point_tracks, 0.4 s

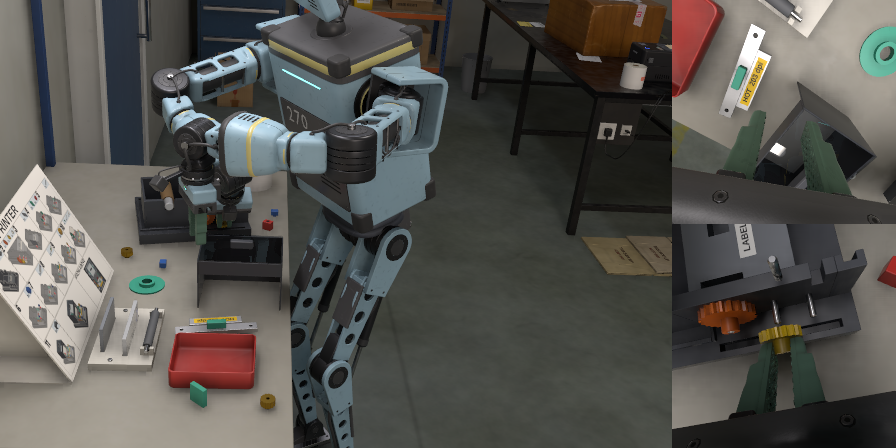R -280 -5 2019, -20 52 83, 96 -5 27, 13. L -284 21 1655, -6 89 44, -42 -43 80, 32. Base. Camera 959, 7 -90 -44
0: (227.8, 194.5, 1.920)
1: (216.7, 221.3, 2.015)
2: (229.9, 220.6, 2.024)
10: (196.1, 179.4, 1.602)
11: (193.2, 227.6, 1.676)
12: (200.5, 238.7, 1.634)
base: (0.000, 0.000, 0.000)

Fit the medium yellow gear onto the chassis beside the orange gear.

0: (227.2, 193.7, 1.926)
1: (218.8, 220.3, 2.023)
2: (226.8, 219.9, 2.028)
10: (196.1, 179.5, 1.602)
11: (193.2, 227.6, 1.676)
12: (200.5, 238.8, 1.634)
